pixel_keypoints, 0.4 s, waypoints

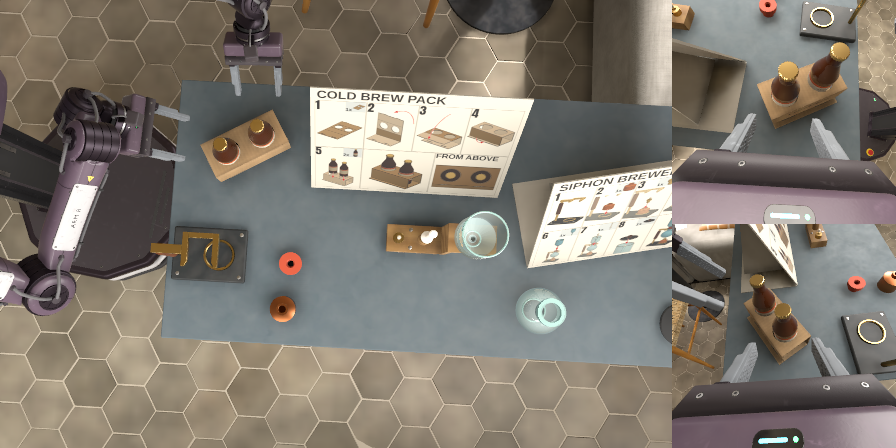R -313 -174 1284, 70 13 70, -9 99 -9, 72. L -160 -279 1319, -1 65 76, -100 -2 1, 72. Camera 1436, -1 -9 -100

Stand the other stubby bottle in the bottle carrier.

R288347498347336498341403498 L418222501400297501444298501
